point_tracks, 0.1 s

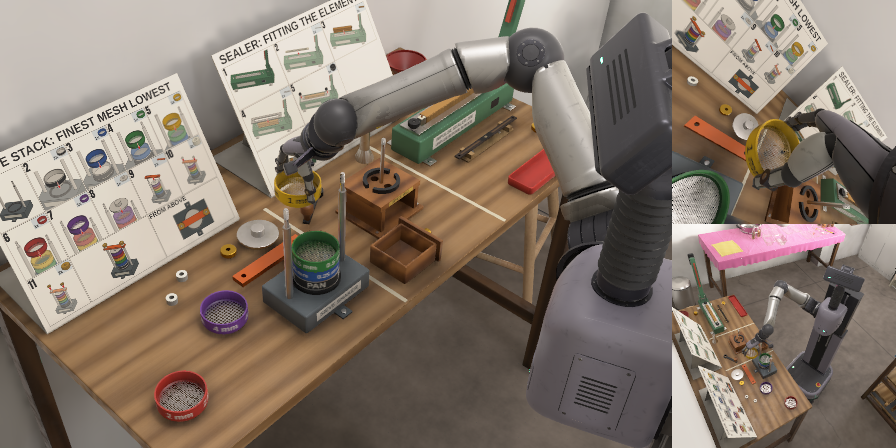R -66 -67 1411, -1 76 65, -57 -55 62, 74, tips 12 -2 104, 20 84 105, 5 84 105, -9 36 47. Base. Camera 1054, 1 -76 -65
0: (295.0, 124.5, 1.332)
1: (311.3, 197.9, 1.382)
2: (281.7, 169.4, 1.440)
3: (0.012, -0.002, 0.104)
4: (0.020, 0.084, 0.105)
5: (0.005, 0.084, 0.105)
6: (-0.009, 0.036, 0.047)
base: (0.000, 0.000, 0.000)

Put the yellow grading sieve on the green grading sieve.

0: (306.4, 157.4, 1.294)
1: (320.0, 229.2, 1.348)
2: (294.4, 203.3, 1.397)
3: (0.014, 0.028, 0.103)
4: (0.019, 0.066, 0.107)
5: (0.005, 0.069, 0.105)
base: (0.000, 0.000, 0.001)
